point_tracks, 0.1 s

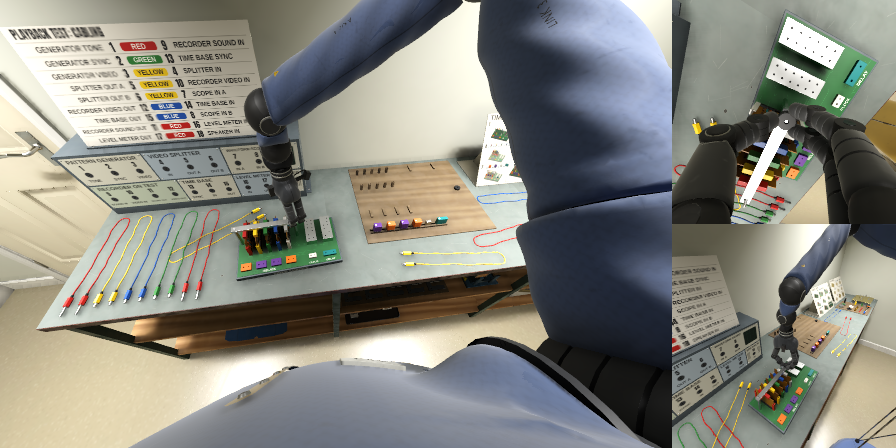R -147 -27 758, 1 62 79, 52 67 -53, 10, tips 0 -17 176, 15 15 177, -15 16 177. Base. Head -7 52. Camera 713, 0 -62 -79
0: (285.1, 189.0, 0.664)
1: (289.7, 212.3, 0.766)
2: (293.4, 218.1, 0.750)
3: (0.000, -0.017, 0.176)
4: (0.015, 0.015, 0.177)
5: (-0.015, 0.016, 0.177)
base: (0.000, 0.000, 0.000)
head: (-0.122, 0.903)

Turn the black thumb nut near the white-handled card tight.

0: (284.8, 188.7, 0.660)
1: (290.1, 213.0, 0.760)
2: (292.5, 216.8, 0.750)
3: (0.000, -0.009, 0.172)
4: (0.015, 0.009, 0.175)
5: (-0.015, 0.009, 0.175)
